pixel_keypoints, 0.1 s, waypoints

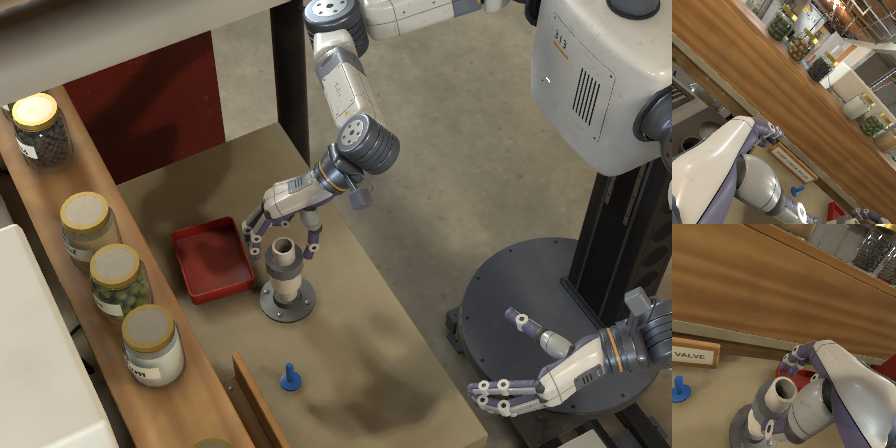R -82 41 1724, -15 79 60, -98 -5 -17, 65, tips 15 7 124, 24 88 126, 7 87 126, -10 41 65, -22 39 59. L 208 169 1459, -84 -24 49, 46 -80 39, 96, tips 15 12 123, 21 -106 124, 4 -106 125, -13 -107 122, -28 -104 102. Camera 1547, -1 -60 -80

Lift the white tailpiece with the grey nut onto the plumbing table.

R450433508472537499420537501t500503500i500501500m500498500r500500500l500500500 L744733500
